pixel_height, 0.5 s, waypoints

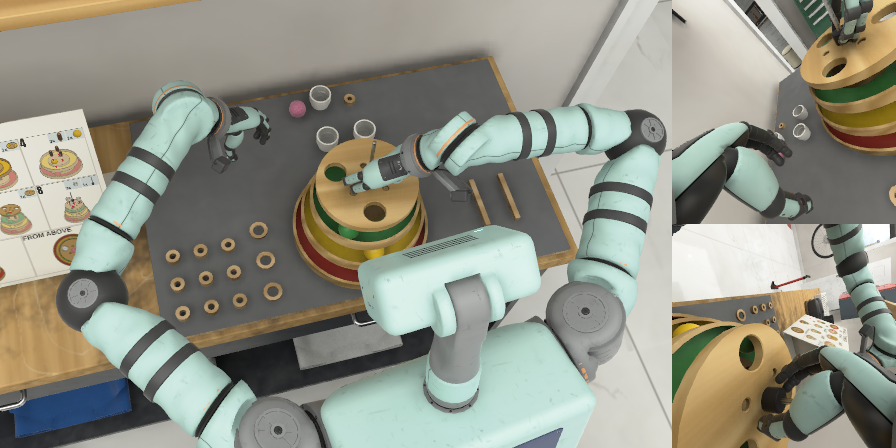R 107 1028 599, -15 88 45, -94 1 -35, 37, tips 12 15 105, 20 64 105, 5 64 105. L -98 1043 664, 0 100 0, -71 0 -70, 44, tips 12 -11 105, 20 -68 106, 5 -67 105. Base. Camera 1226, 4 89 45, 100 -5 0

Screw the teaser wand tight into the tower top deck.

R368177199498432502501t500500500i500500500 L246145184500500500499t500500500i500500500m500501500 B500500500
